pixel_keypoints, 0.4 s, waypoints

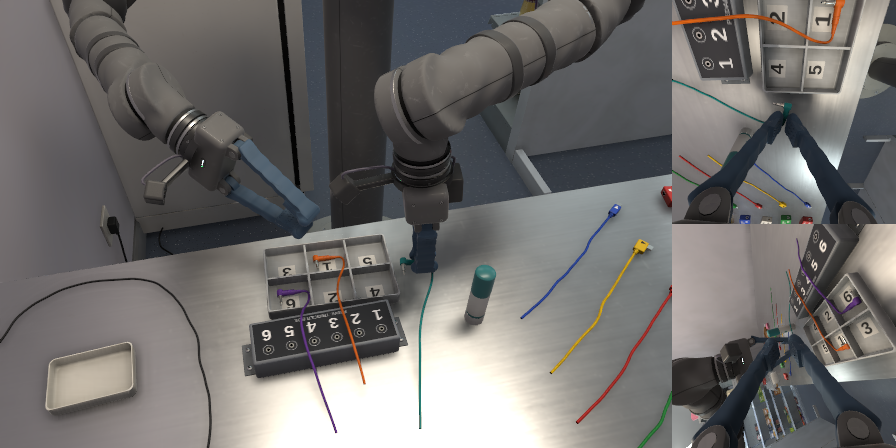R -43 -7 713, 79 60 -7, -31 51 80, 15. L 117 46 759, 12 68 73, -1 -73 68, 5. Camera 632, -2 -69 -72

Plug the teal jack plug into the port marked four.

R452416494 L598446400580544410577562413
